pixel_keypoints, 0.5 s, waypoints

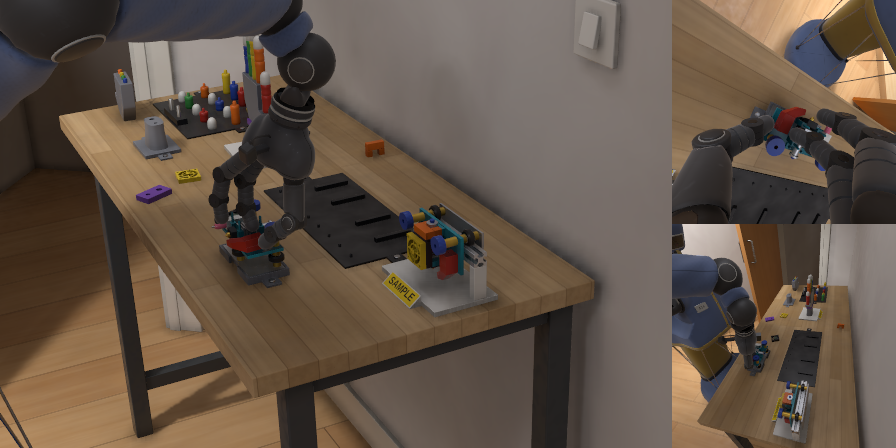R -114 6 1596, -29 83 48, -73 -51 45, 38, tips 0 -25 177, 15 52 178, -15 19 178. Base. Camera 759, -5 -90 -42

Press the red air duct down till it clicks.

R438361491429485492404456491t500500499i500501500m500500500 B500500500
